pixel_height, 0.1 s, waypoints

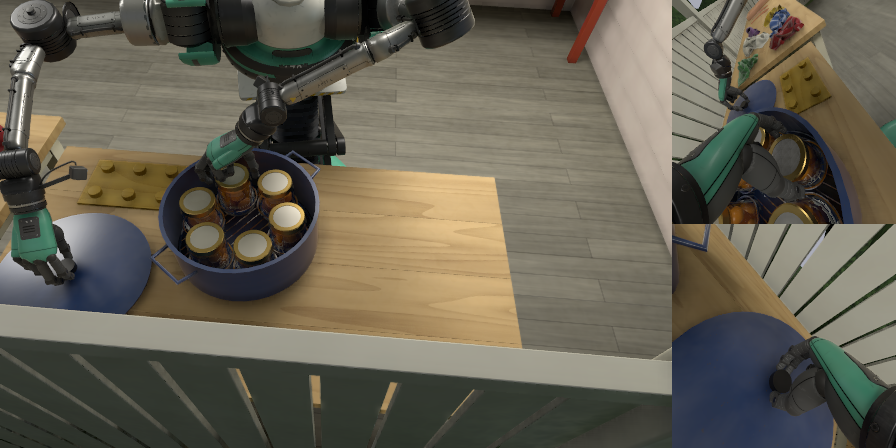R -528 814 482, 0 100 0, 22 0 -98, 32, tips 15 21 125, 24 67 126, 6 68 126, -10 40 66, -22 39 59. L -210 747 676, 1 100 0, 99 -1 12, 84, tips 15 3 124, 24 -96 126, 7 -96 125, -10 -41 61, -22 -40 55. Base. Camera 854, 2 81 59, 100 -2 0

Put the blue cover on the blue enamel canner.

R065266040500500500481t503534487i498486494m500488493r500500498l501500497 L231174107500500500499t500500500m499500500r500499503l500500502 B500500500
